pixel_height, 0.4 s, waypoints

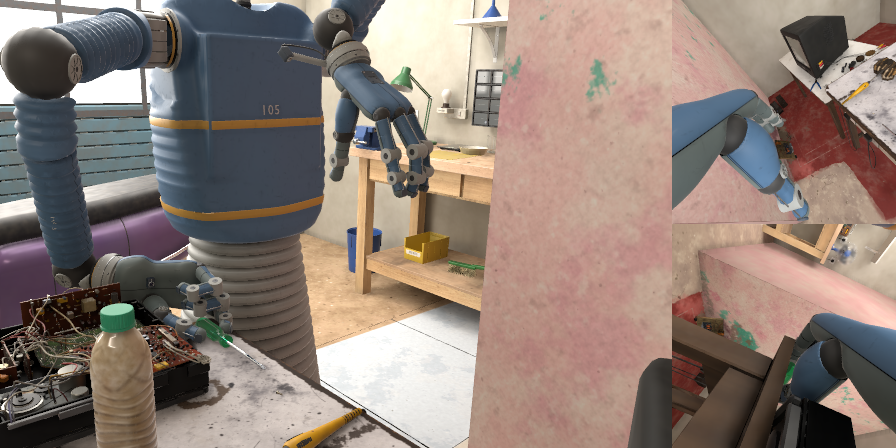R -223 449 952, 67 19 -72, 73 0 68, 12, tips 27 49 197, 29 103 199, 10 70 118, -18 65 105. L 66 179 1058, 0 100 0, -66 0 75, 154, tips 26 17 196, 37 -167 198, 7 -168 200, -22 -169 194. Camera 464, 1 25 97, 100 -2 0

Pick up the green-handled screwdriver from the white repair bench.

R209328015500500500488t501512497i501489498m501499492r500500491 L368177286
